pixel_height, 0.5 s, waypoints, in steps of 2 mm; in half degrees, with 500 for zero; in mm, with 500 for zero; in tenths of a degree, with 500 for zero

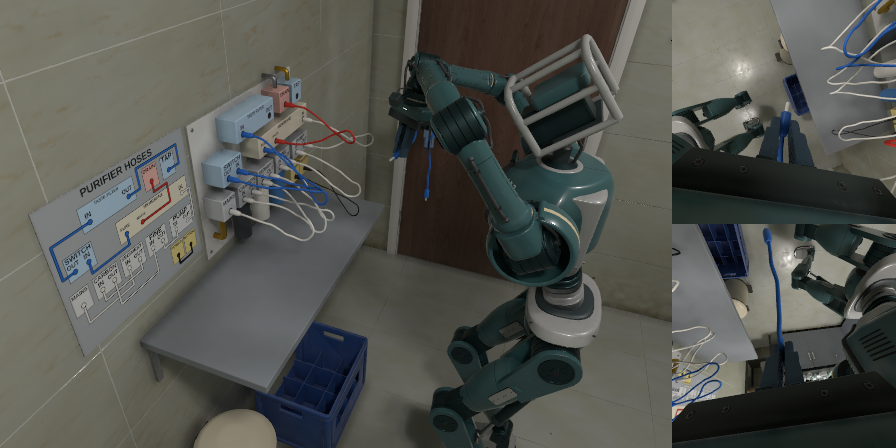R 272 607 1320, -9 83 -56, 98 -3 -19, 5. L 167 543 1141, -21 97 -12, -54 -1 84, 13. Base. Camera 1763, 1 56 83, 100 -1 0

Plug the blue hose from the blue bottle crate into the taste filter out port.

R421157569482503504495 L394125643483524533487 B500500500
